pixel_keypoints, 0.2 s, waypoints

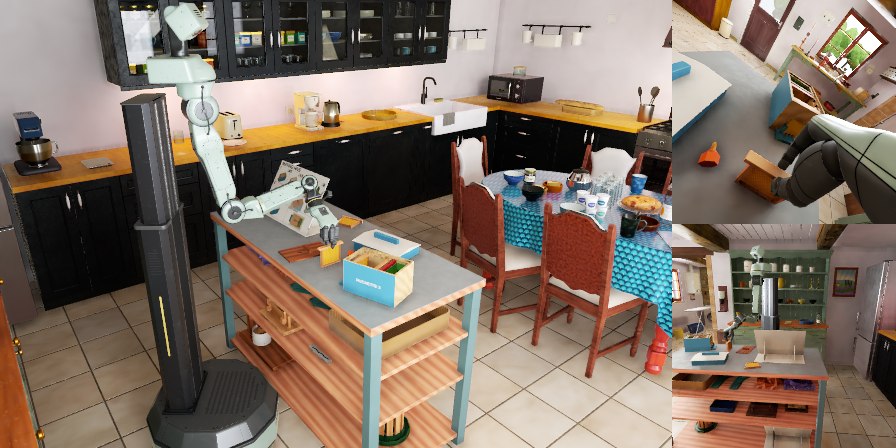R -25 80 2165, 3 93 36, 55 28 -78, 5, tips 20 39 149, 21 73 151, 8 52 90, -13 48 79. Base. Camera 1007, -1 -92 -39

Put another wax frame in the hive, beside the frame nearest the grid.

R492487500492527498494527502t501510497i502490497m500499496r500500496 B501500500
